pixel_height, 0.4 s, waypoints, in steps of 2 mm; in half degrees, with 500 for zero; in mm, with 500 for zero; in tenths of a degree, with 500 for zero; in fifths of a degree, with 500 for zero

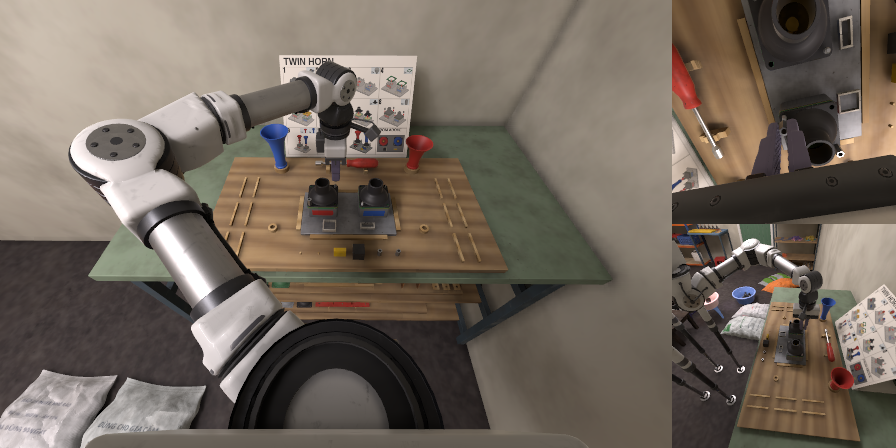R 0 446 509, 0 100 0, -1 0 -100, 9. Base. Head 0 52. Camera 1424, 0 79 61, 100 0 0

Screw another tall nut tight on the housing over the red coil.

R335178479500500500497
